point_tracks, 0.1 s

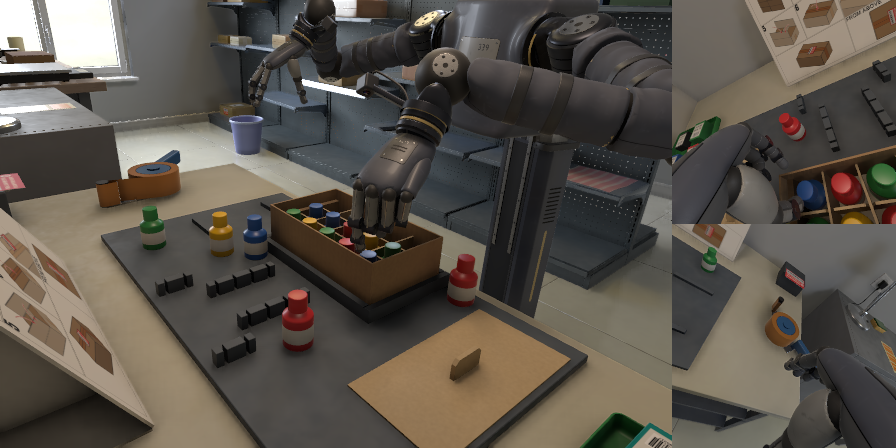R -131 -292 1120, -3 91 41, -91 15 -38, 96, tips 15 -12 123, 21 106 124, 4 106 125, -13 107 122, -28 104 102. L 47 15 625, -9 88 47, 58 -33 74, 21, tips 15 -22 124, 15 -72 125, 7 -44 69, -10 -41 60, -21 -40 55. Base. Camera 386, 3 -91 -41
0: (278.2, 45.1, 1.071)
1: (302.4, 98.1, 1.142)
2: (255.4, 100.3, 1.097)
3: (0.015, -0.012, 0.123)
4: (0.021, 0.106, 0.124)
5: (0.004, 0.106, 0.125)
6: (-0.013, 0.107, 0.122)
7: (-0.028, 0.104, 0.102)
10: (383.1, 147.6, 0.569)
11: (378.3, 229.1, 0.640)
12: (362.1, 240.0, 0.610)
13: (0.015, -0.022, 0.124)
14: (0.015, -0.072, 0.125)
15: (0.007, -0.044, 0.069)
16: (-0.010, -0.041, 0.060)
17: (-0.021, -0.040, 0.055)
base: (0.000, 0.000, 0.000)

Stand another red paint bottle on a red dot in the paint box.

0: (278.0, 45.2, 1.070)
1: (302.3, 98.2, 1.142)
2: (255.2, 100.5, 1.097)
10: (360.4, 159.4, 0.527)
11: (352.8, 241.3, 0.604)
12: (330.9, 252.3, 0.576)
15: (0.007, -0.043, 0.074)
16: (-0.010, -0.039, 0.064)
17: (-0.021, -0.040, 0.057)
